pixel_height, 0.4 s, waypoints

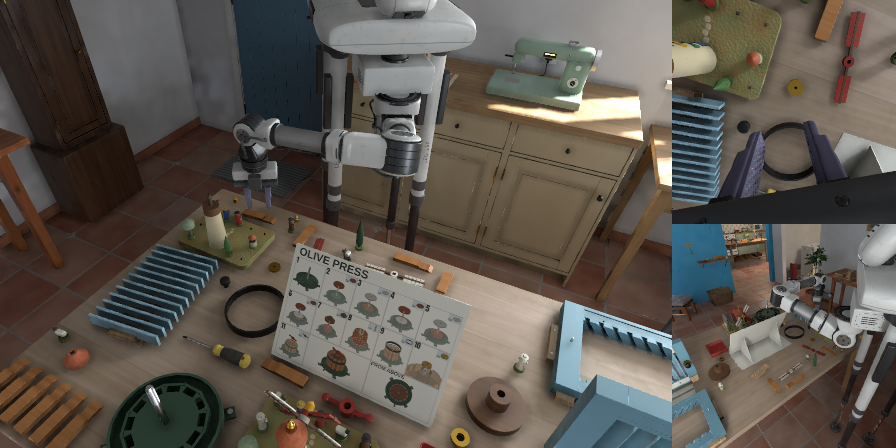R -196 725 944, 0 100 1, 100 0 10, 39. Base. Camera 972, 1 64 77, 100 -2 0

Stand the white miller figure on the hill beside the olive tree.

R305219247499447500499 B500500500
